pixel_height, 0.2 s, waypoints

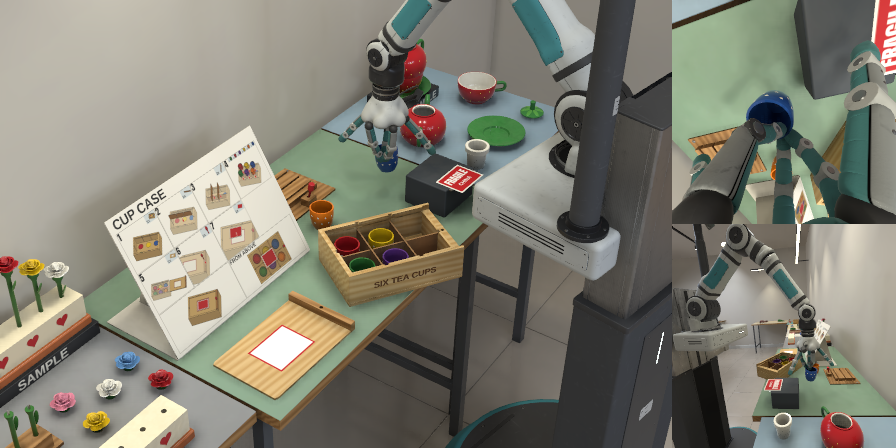R 98 1314 2063, -1 100 -2, -25 -3 -97, 0, tips 0 -9 146, 103 -33 138, 5 6 146, -4 5 150, -104 -34 137. Base. Camera 1435, 0 59 81, 100 1 0

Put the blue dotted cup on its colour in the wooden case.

R384162135498504500500t500510494i494502504m494493494r508489493l505502504 B500500500
